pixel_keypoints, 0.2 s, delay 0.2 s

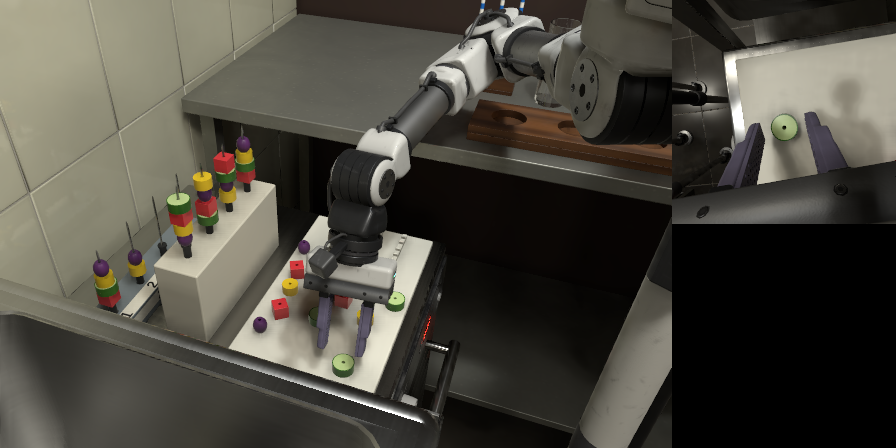R 8 158 796, -12 96 26, -96 -17 21, 41. Base. Camera 664, 1 -81 -59

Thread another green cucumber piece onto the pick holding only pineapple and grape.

R518558507529690507485676507 B500500500
